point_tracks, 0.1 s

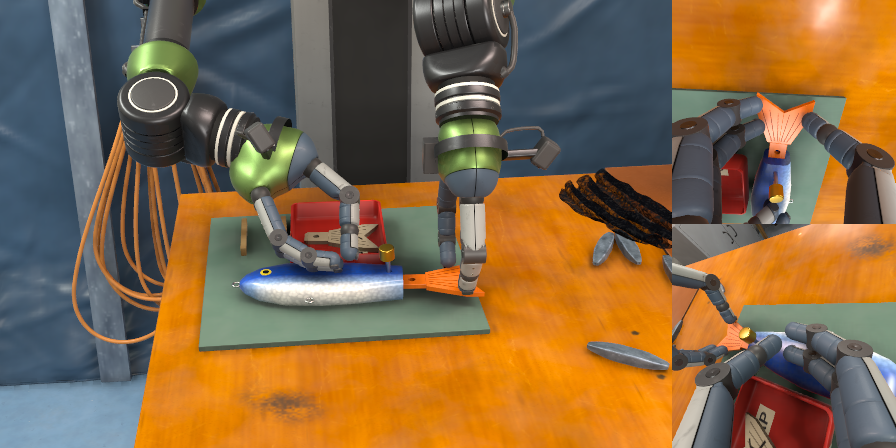R 1 27 947, 56 77 -30, -83 54 -16, 1, tips 0 -11 146, 12 10 146, -12 6 145. L 124 40 952, 2 89 45, 3 45 -89, 34, tips 0 25 145, 12 -28 146, -12 -25 147. Camera 516, -3 -89 -46
0: (268.3, 158.1, 0.983)
1: (344.8, 245.2, 0.949)
2: (326.6, 257.2, 0.945)
3: (0.000, -0.011, 0.146)
4: (0.012, 0.010, 0.146)
5: (-0.012, 0.006, 0.145)
10: (467.6, 150.2, 0.898)
11: (466.8, 278.4, 0.928)
12: (458.6, 251.0, 0.976)
13: (0.000, 0.025, 0.145)
14: (0.012, -0.028, 0.146)
15: (-0.012, -0.025, 0.147)

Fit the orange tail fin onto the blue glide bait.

0: (269.6, 167.0, 0.989)
1: (353.2, 249.4, 0.957)
2: (319.5, 271.7, 0.951)
3: (0.000, -0.010, 0.146)
5: (-0.012, 0.043, 0.153)
10: (455.4, 151.7, 0.897)
11: (453.9, 276.0, 0.934)
12: (448.4, 256.0, 0.969)
13: (0.000, 0.017, 0.143)
14: (0.012, -0.021, 0.145)
15: (-0.012, -0.018, 0.145)
